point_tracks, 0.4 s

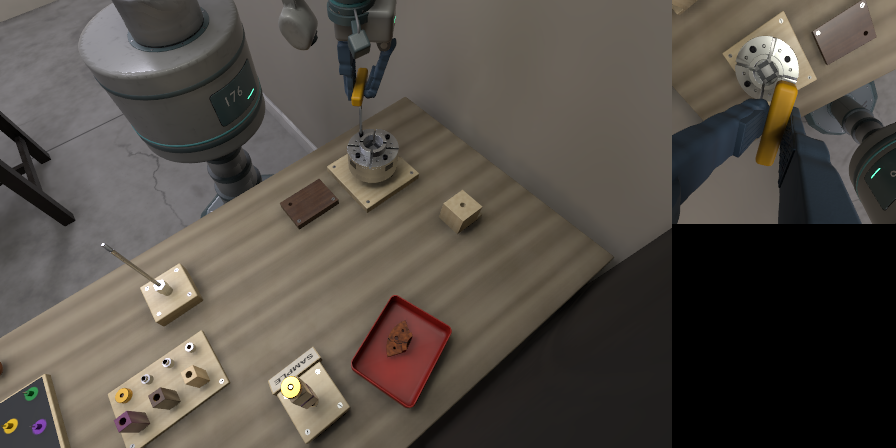R 33 -232 619, 8 49 87, -98 -12 16, 16. Base. Camera 621, -7 -50 -86
0: (351.6, 20.2, 0.515)
1: (364.7, 89.2, 0.617)
2: (343.8, 87.8, 0.622)
base: (0.000, 0.000, 0.000)

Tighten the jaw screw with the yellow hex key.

0: (352.0, 19.3, 0.519)
1: (359.5, 89.6, 0.619)
2: (350.4, 85.1, 0.626)
